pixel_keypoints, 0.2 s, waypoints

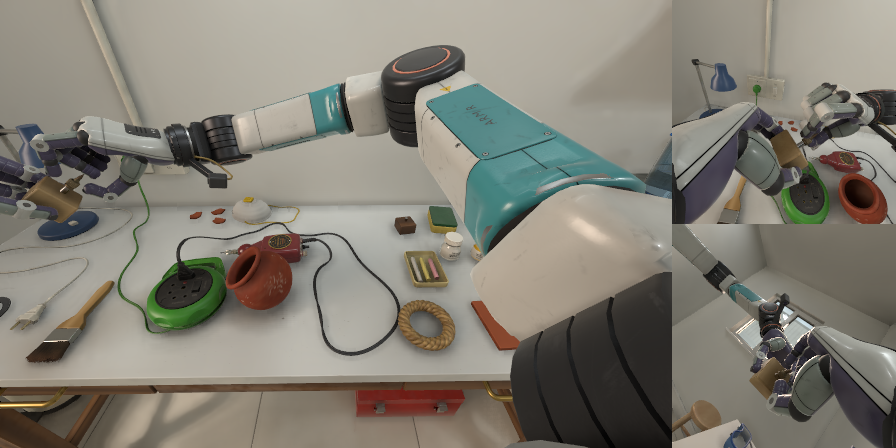R -360 -52 355, -75 66 -1, -37 -44 -82, 9, tips 18 28 104, 17 68 105, 6 36 86, -9 31 78, -18 32 70. L -380 -32 353, 64 38 67, 44 53 -72, 39, tips 15 -18 122, 21 -73 123, 4 -72 123, -12 -65 119, -28 -67 108. Camera 1201, 0 -82 -58

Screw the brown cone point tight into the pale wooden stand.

R299354499243448503218435492t500499500i500500500m500500500r500500499l500500501 L101386500210474516221451485t504462486i499524494m500513496r500500500l500501500
